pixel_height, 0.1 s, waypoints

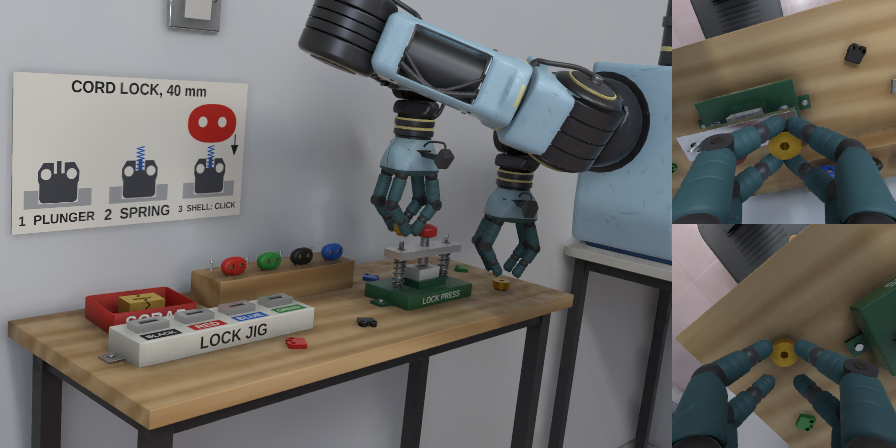R 310 319 1372, 0 100 0, -98 0 -17, 18, tips 19 -17 131, 19 17 131, -19 17 131, -19 -17 131. L 124 240 1247, 0 100 0, -86 0 -51, 0, tips 19 9 129, 19 -7 129, -19 -8 129, -19 8 129. Base. Camera 360, 2 19 98, 100 -9 0

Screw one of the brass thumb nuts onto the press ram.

R502265042500500500501t500500499i500501500m500500500r500500500 L403225119500498500500t499499500i500502499m500502499r500497499 B500500500
